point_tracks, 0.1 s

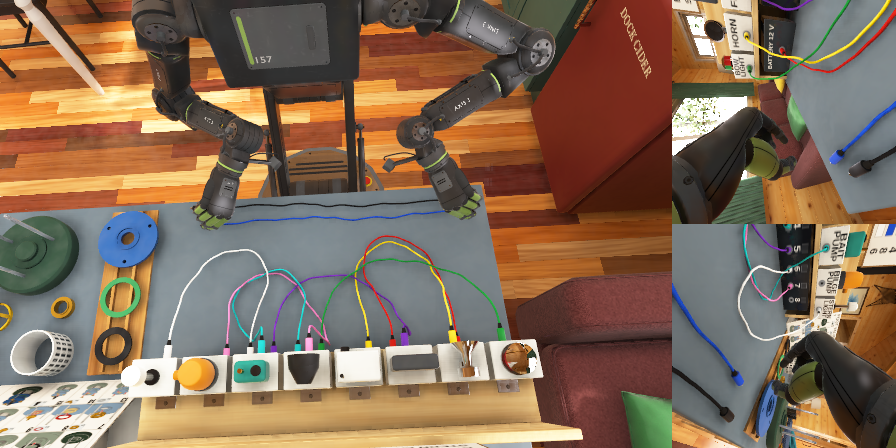R -306 -15 989, -70 40 60, 15 90 -42, 12, tips 15 28 124, 15 66 125, 6 43 74, -10 40 66, -21 39 60. L 307 -43 966, 76 26 60, -4 -90 43, 11, tips 15 -28 125, 15 -66 125, 6 -43 74, -10 -40 66, -21 -39 59. Base. Camera 988, -4 -37 -93
0: (232.7, 194.2, 0.917)
1: (204.5, 210.7, 0.995)
2: (204.8, 222.7, 0.982)
3: (0.015, 0.028, 0.124)
4: (0.015, 0.066, 0.125)
5: (0.006, 0.043, 0.074)
6: (-0.010, 0.040, 0.066)
7: (-0.021, 0.039, 0.060)
10: (436.8, 188.4, 0.894)
11: (467.7, 198.5, 0.973)
12: (470.0, 210.5, 0.959)
13: (0.015, -0.028, 0.125)
14: (0.015, -0.066, 0.125)
15: (0.006, -0.043, 0.074)
16: (-0.010, -0.040, 0.066)
17: (-0.021, -0.039, 0.059)
base: (0.000, 0.000, 0.000)

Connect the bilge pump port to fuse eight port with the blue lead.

0: (231.2, 197.6, 0.942)
1: (204.2, 211.6, 1.023)
2: (203.6, 223.3, 1.009)
3: (0.014, 0.027, 0.124)
7: (-0.021, 0.039, 0.059)
10: (433.7, 186.6, 0.924)
11: (463.8, 196.3, 1.003)
12: (466.1, 207.8, 0.990)
17: (-0.021, -0.039, 0.058)
